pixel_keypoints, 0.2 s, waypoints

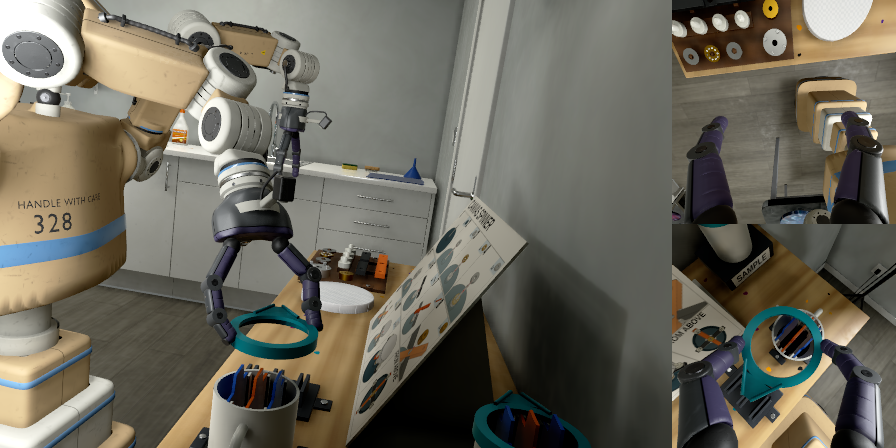R -68 106 577, 22 93 -31, -82 0 -57, 84, tips 0 -53 146, 0 48 146. L -111 -115 1240, -13 98 18, -20 15 -97, 126, tips 0 75 146, 0 -74 147. Base. Camera 1175, 13 -98 -18

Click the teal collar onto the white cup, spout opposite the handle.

R418502470468662442385670472t500556482i500427462 L457343500
